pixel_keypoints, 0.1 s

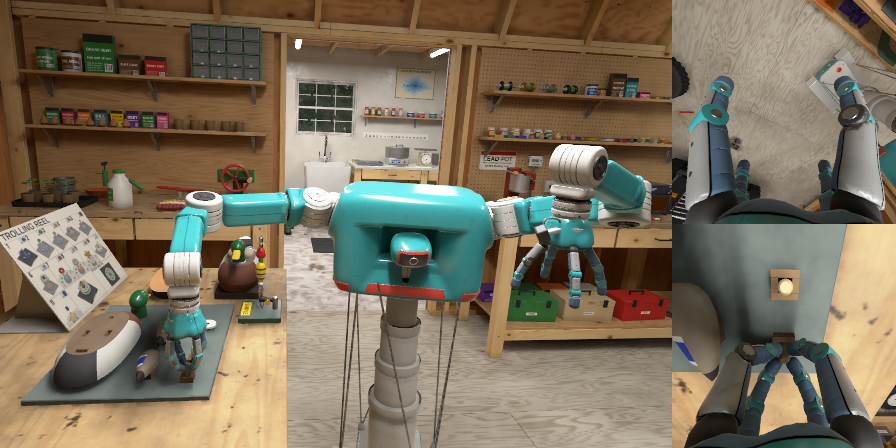R -319 299 939, -4 97 23, 79 16 -59, 12, tips 0 -12 123, 13 0 123, 0 13 124, -13 0 123. L 396 110 779, -4 97 22, -99 -7 12, 126, tips 0 73 123, 73 0 123, 0 -73 123, -73 0 123. Base. Camera 569, 4 -97 -23

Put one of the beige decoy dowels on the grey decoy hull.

R349629501349703497354709504t500509495i486500493m500486492r514500492 L730493500 B500500500
